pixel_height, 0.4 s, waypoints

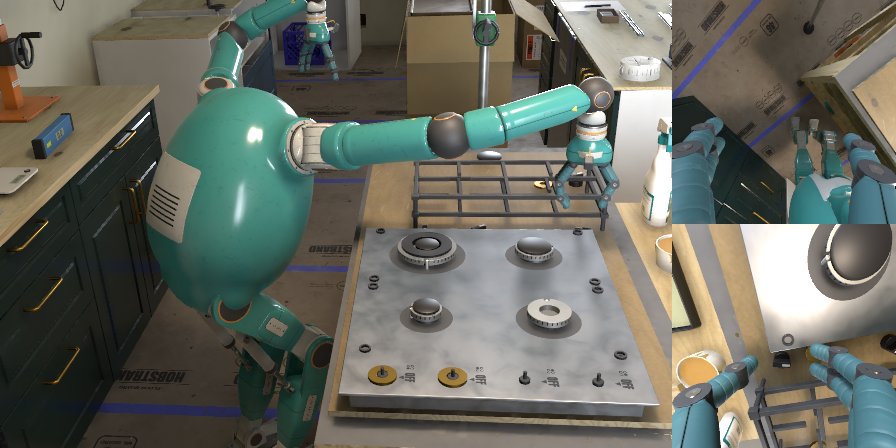R 494 732 1495, 0 100 0, -97 0 25, 56, tips 0 -37 145, 12 36 146, -12 36 146. L -82 637 2258, 0 100 0, 64 0 -77, 126, tips 0 75 145, 12 -74 147, -12 -74 147. Base. Camera 868, -2 45 89, 100 5 0

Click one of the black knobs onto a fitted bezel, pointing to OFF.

R583200136500500500501t500500500i500500500m500500500 L318071230499500500500 B497492538
